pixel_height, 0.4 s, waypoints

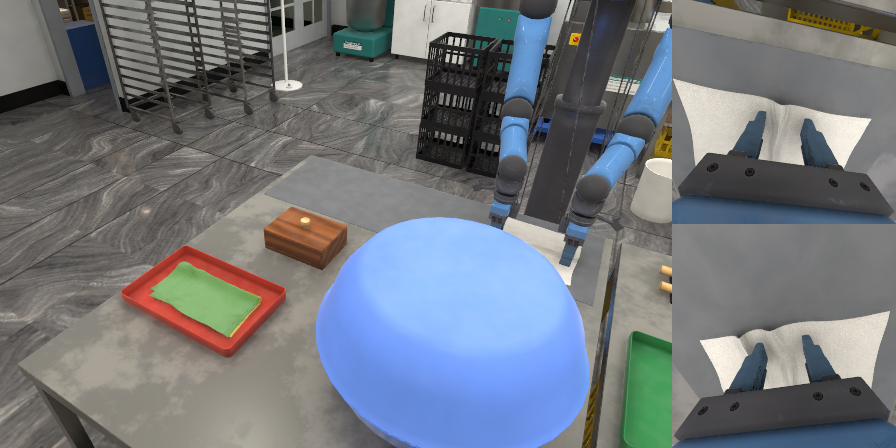R 496 831 1132, 0 100 0, 52 0 85, 50. L 671 830 1023, 0 100 -1, -51 -1 -86, 49. Base. Camera 846, 0 58 82, 100 -1 0

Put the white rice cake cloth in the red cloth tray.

R494233011500500500512 L566256011500500500513 B500500500
